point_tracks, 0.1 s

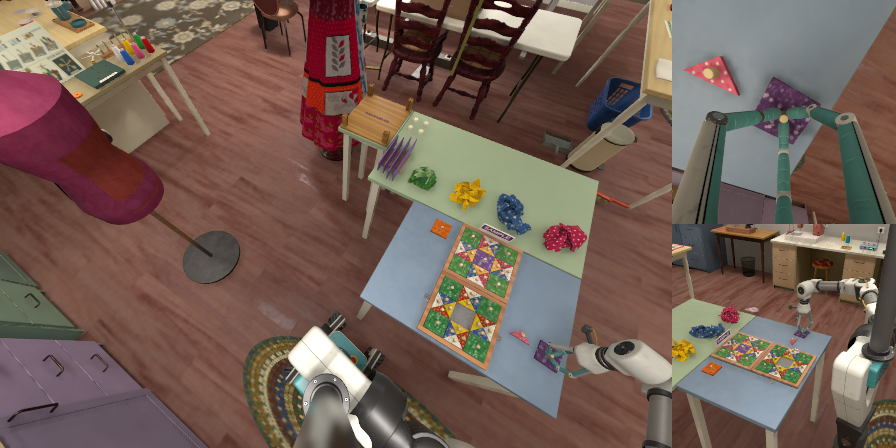R 782 480 887, 2 45 89, 79 54 -29, 8, tips 0 -11 199, 9 5 199, -9 4 199. Base. Camera 1039, -1 -46 -89
0: (579.8, 356.5, 0.780)
1: (546.8, 352.7, 0.891)
2: (554.9, 358.1, 0.883)
3: (0.000, -0.011, 0.199)
4: (0.009, 0.005, 0.199)
5: (-0.009, 0.004, 0.199)
base: (0.000, 0.000, 0.000)

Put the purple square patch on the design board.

0: (582.6, 356.7, 0.771)
1: (550.1, 353.7, 0.881)
2: (556.0, 357.6, 0.875)
3: (0.000, -0.007, 0.197)
4: (0.003, 0.002, 0.197)
5: (-0.003, 0.001, 0.197)
